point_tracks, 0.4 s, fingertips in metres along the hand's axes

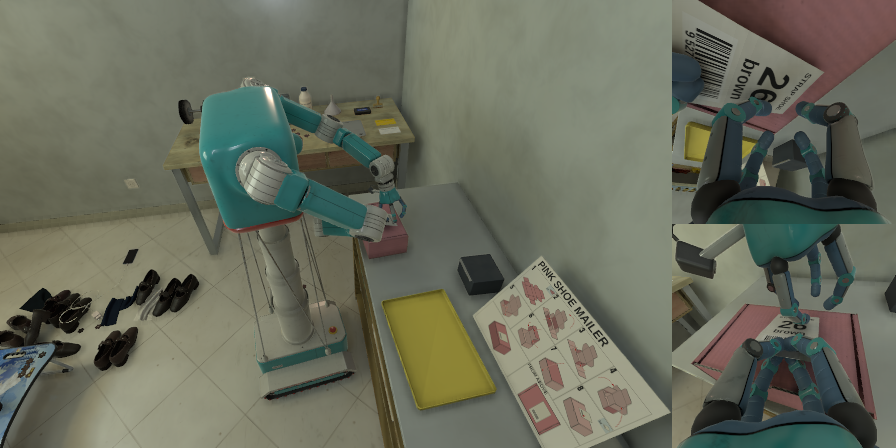R 135 -20 1343, 85 -13 51, 15 99 0, 0, tips 0 -7 123, 8 0 122, 0 6 123, -7 0 122. L 227 -29 1340, 29 84 46, 3 -49 87, 39, tips 0 26 123, 27 0 123, 0 -26 123, -27 0 123. Base. Camera 1842, -6 -74 -67
0: (343.8, 221.9, 1.282)
1: (369.0, 215.5, 1.343)
2: (369.8, 220.5, 1.343)
3 thumb: (0.000, -0.007, 0.123)
4 index: (0.008, 0.000, 0.122)
5 middle: (0.000, 0.006, 0.123)
6 ring: (-0.007, 0.000, 0.122)
10: (386.4, 188.5, 1.284)
11: (392.2, 212.2, 1.365)
12: (394.0, 219.3, 1.314)
13 thumb: (0.000, 0.026, 0.123)
14 index: (0.027, 0.000, 0.123)
15 middle: (0.000, -0.026, 0.123)
16 ring: (-0.027, 0.000, 0.123)
base: (0.000, 0.000, 0.000)

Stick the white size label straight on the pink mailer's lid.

0: (344.4, 222.0, 1.283)
1: (369.6, 215.5, 1.344)
2: (370.4, 220.7, 1.344)
3 thumb: (0.000, -0.002, 0.120)
4 index: (-0.003, 0.002, 0.115)
5 middle: (-0.001, -0.005, 0.117)
6 ring: (0.006, 0.002, 0.114)
10: (386.3, 193.2, 1.299)
11: (392.1, 216.4, 1.381)
12: (393.7, 223.6, 1.329)
16 ring: (-0.027, 0.000, 0.124)
